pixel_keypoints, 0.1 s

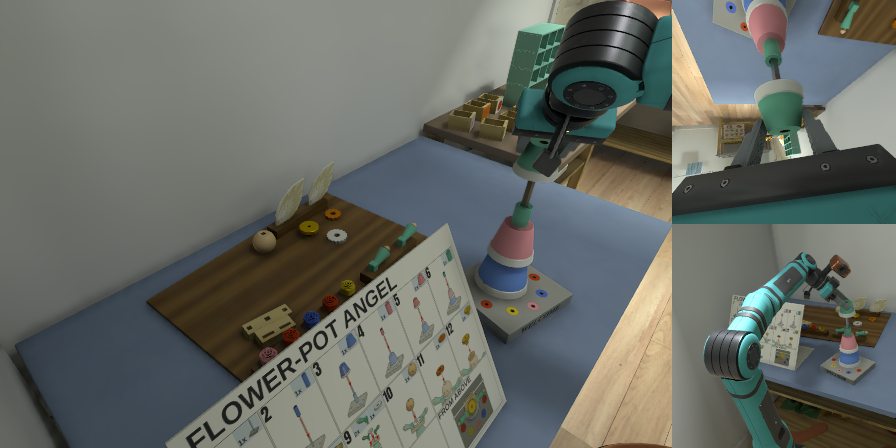R 312 -117 652, 19 23 95, -96 -17 23, 49. Base. Camera 586, 1 -81 -58

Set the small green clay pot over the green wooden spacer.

R726347519722404517679395514 B500500500
